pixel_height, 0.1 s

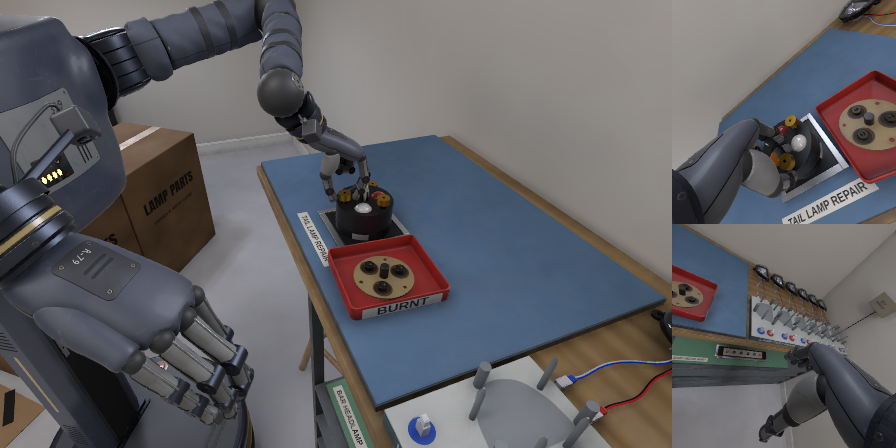R -133 289 193, 0 100 0, 98 0 -18, 96, tips 15 -12 123, 21 106 124, 4 106 125, -13 107 122, -28 104 102. L 18 391 632, 0 100 -1, -94 0 -35, 27, tips 15 -26 125, 24 -68 125, 7 -67 125, -10 -40 66, -21 -39 60. Base. Camera 497, 1 59 81, 100 -1 0

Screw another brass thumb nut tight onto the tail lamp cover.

R175362208500500500500 L343193104500445501501t499499500i500500500m500499500r500500500l500500500 B500500500
